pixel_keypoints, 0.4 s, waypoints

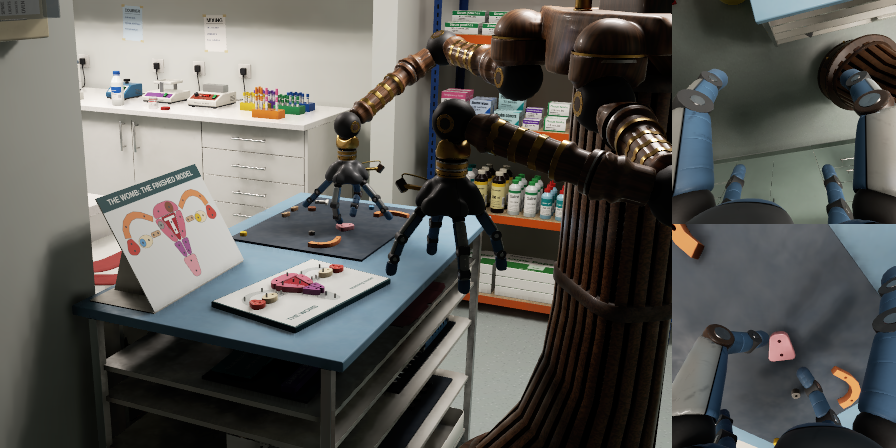R 32 -27 2606, -1 96 29, -48 25 -84, 65, tips 0 -43 179, 146 0 158, 0 42 179, -146 0 158. L 216 80 1626, -1 96 28, -16 -28 95, 195, tips 0 110 179, 110 0 179, 0 -110 179, -110 0 179. Base. Camera 774, 1 -96 -29

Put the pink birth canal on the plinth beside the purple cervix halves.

R509443504516493505502503502t500500500i500500500m500500500r500500500 L612471500593534500627589501 B501500500
